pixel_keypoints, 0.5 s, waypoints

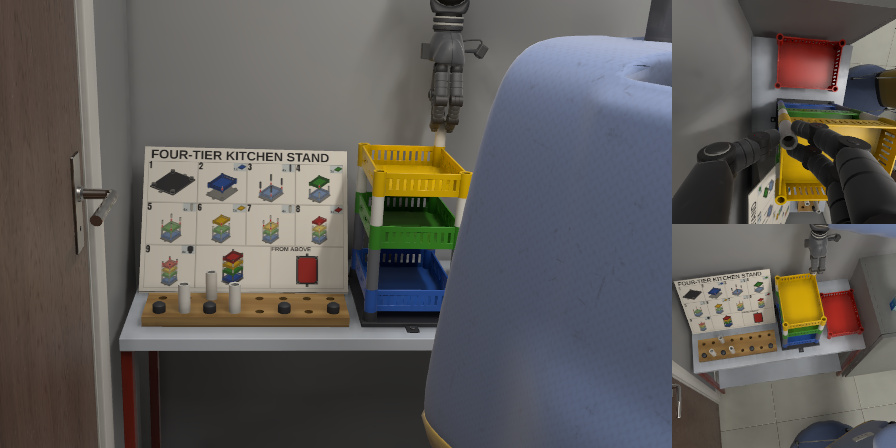R 213 -211 1592, -4 97 26, 10 26 -96, 9, tips 0 -15 175, 15 18 178, -15 14 177. Camera 641, 5 -95 -31

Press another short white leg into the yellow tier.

R607256500600343505605348495t500491501i500507500m500511501
